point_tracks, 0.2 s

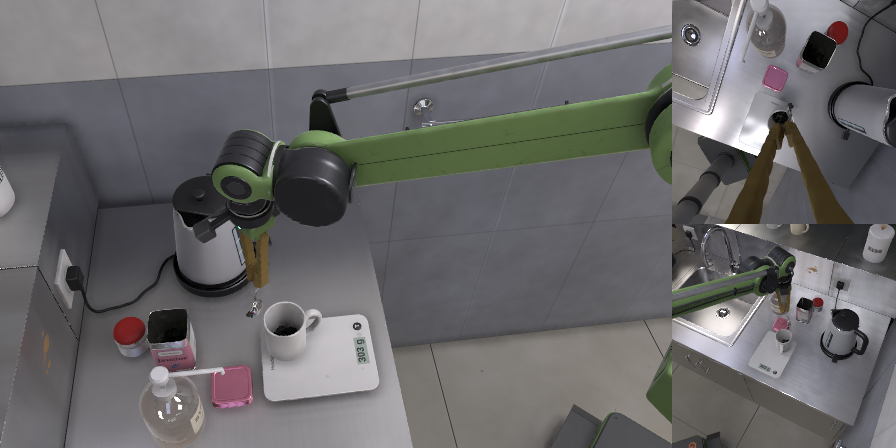R -131 85 1076, -3 64 77, -69 -57 45, 1. Camera 1145, 2 -65 -76
0: (251.3, 228.1, 0.984)
1: (260.5, 277.7, 1.071)
2: (252.6, 270.1, 1.081)

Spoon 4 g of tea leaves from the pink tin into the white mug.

0: (217.5, 231.2, 0.978)
1: (228.8, 279.8, 1.066)
2: (220.6, 273.0, 1.074)
